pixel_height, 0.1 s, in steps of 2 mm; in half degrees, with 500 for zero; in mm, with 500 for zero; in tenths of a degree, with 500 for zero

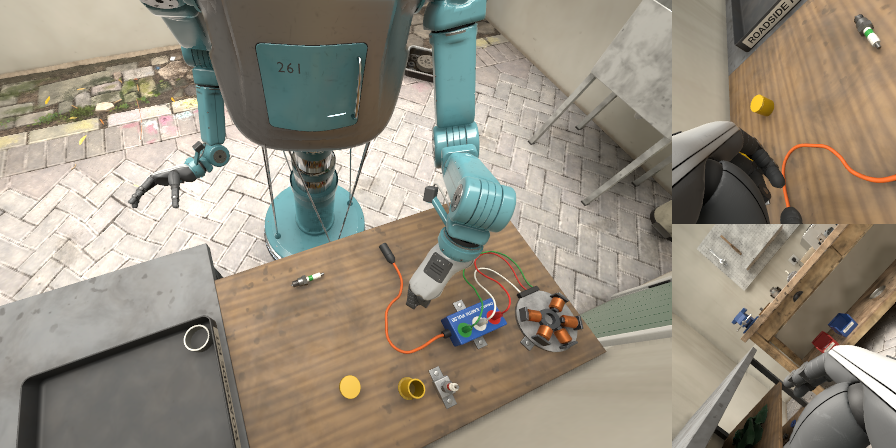R -453 716 437, -9 -1 -100, -99 7 9, 96, tips 15 -12 123, 21 106 124, 4 106 125. L 208 566 169, 34 94 5, 63 -26 73, 12, tips 17 -28 106, 18 -66 107, 6 -43 74. Base. Camera 1460, 4 88 47, 100 -5 0

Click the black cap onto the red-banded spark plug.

R154202372 L424281445515507521501t500500500i500500500m500500500 B500500500
